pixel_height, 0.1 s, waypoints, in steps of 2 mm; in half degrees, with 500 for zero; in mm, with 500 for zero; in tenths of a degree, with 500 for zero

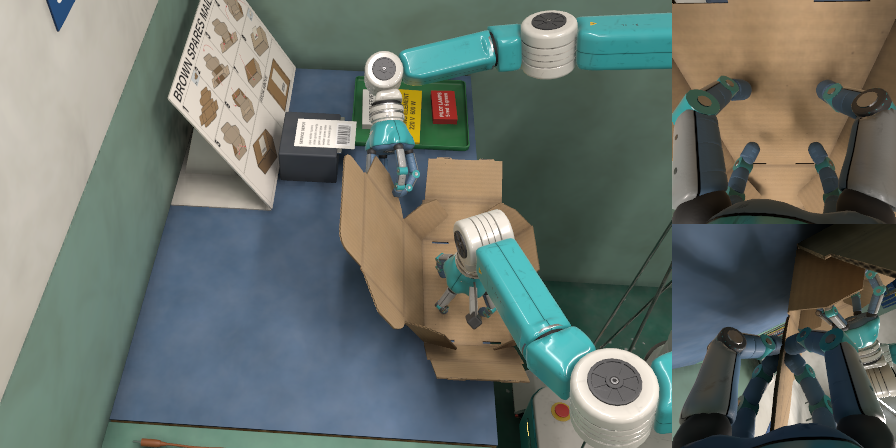R 101 945 854, 8 56 -82, 32 -80 -51, 4, tips 0 -9 117, 9 0 117, 0 9 117, -10 0 117. L 214 1018 700, 2 97 23, -75 17 -64, 76, tips 0 45 123, 45 0 123, 0 -44 123, -44 0 123. Base. Camera 1821, 0 77 64, 100 0 0

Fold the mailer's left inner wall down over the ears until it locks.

R395192439499495502496t500510494i481500487m500483488r519500486 L462293397501500500503t500502500i504500502m500500500r500500500 B500500500
